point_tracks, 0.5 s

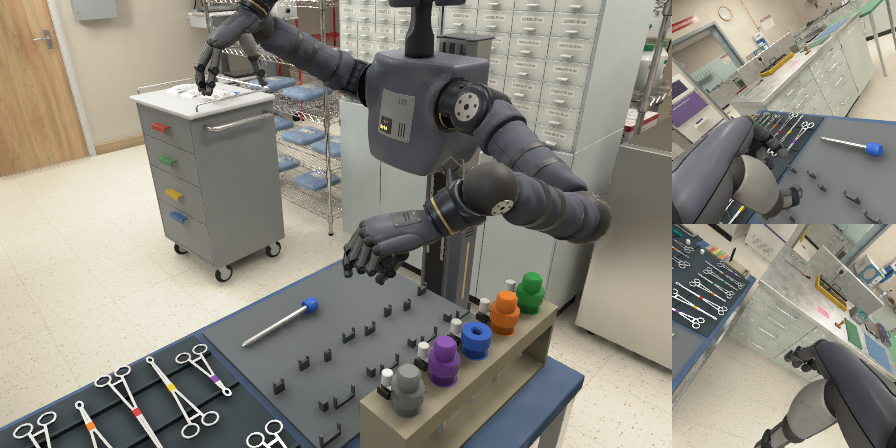R -197 -273 959, 3 89 46, -83 28 -49, 96, tips 15 -12 123, 21 106 124, 4 106 125, -13 107 122, -28 104 102. L 45 75 746, -32 79 52, 94 22 25, 22, tips 15 -21 124, 15 -73 126, 6 -43 74, -10 -40 66, -21 -39 59. Base. Camera 590, -3 -89 -46
0: (226.7, 17.8, 0.904)
1: (261.3, 79.7, 0.988)
2: (206.6, 88.2, 0.931)
3: (0.015, -0.012, 0.123)
4: (0.021, 0.106, 0.124)
5: (0.004, 0.106, 0.125)
6: (-0.013, 0.107, 0.122)
7: (-0.028, 0.104, 0.102)
10: (394.9, 208.8, 0.683)
11: (377.4, 275.0, 0.751)
12: (351.9, 269.6, 0.741)
13: (0.015, -0.021, 0.124)
14: (0.015, -0.073, 0.126)
15: (0.006, -0.043, 0.074)
16: (-0.010, -0.040, 0.066)
17: (-0.021, -0.039, 0.059)
base: (0.000, 0.000, 0.000)

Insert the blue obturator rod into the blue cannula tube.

0: (226.6, 18.0, 0.903)
1: (261.2, 79.9, 0.987)
2: (206.5, 88.4, 0.931)
10: (350.8, 208.5, 0.792)
11: (346.1, 276.3, 0.833)
12: (324.1, 267.9, 0.844)
13: (0.014, -0.021, 0.124)
14: (0.015, -0.072, 0.126)
15: (0.006, -0.044, 0.074)
